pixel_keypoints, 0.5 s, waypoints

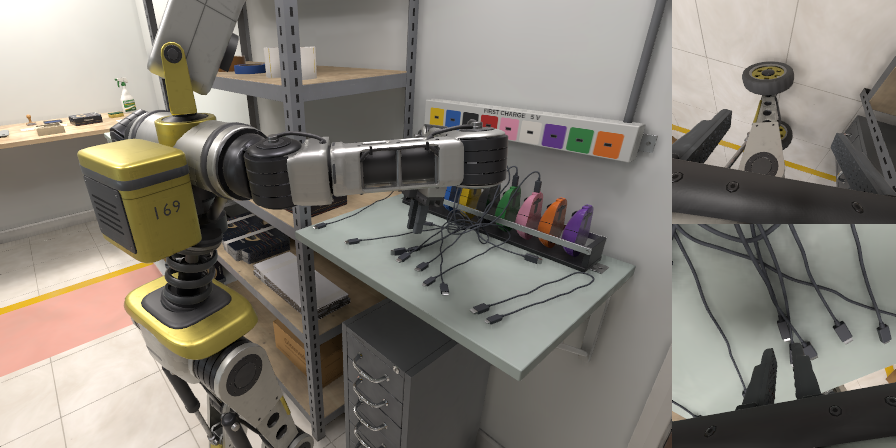R 189 5 955, -12 92 38, 34 40 -85, 18. L -430 376 1299, 12 99 6, 80 -13 58, 110. Base. Camera 1408, -3 -90 -43

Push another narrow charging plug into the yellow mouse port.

R583453542558515525566525526 L363617500 B500500500
